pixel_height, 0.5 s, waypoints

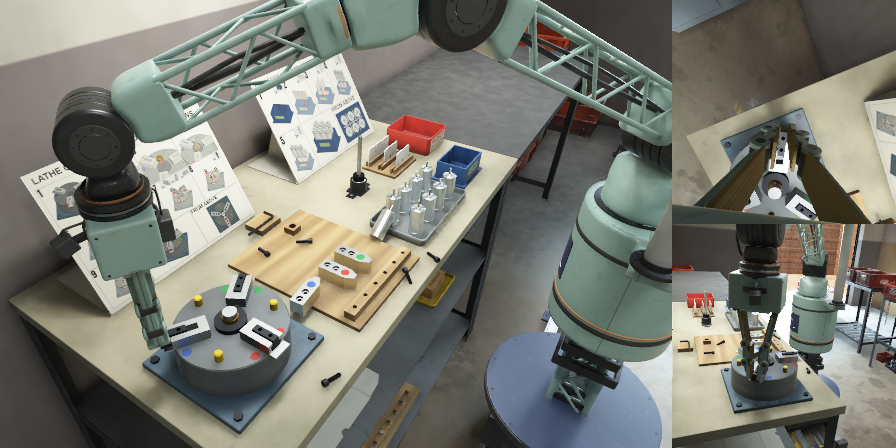R -282 582 522, -1 100 0, -44 0 90, 14. Base. Camera 701, 0 58 81, 100 -1 0

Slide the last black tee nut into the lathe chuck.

R146330121500500500505 B500500500
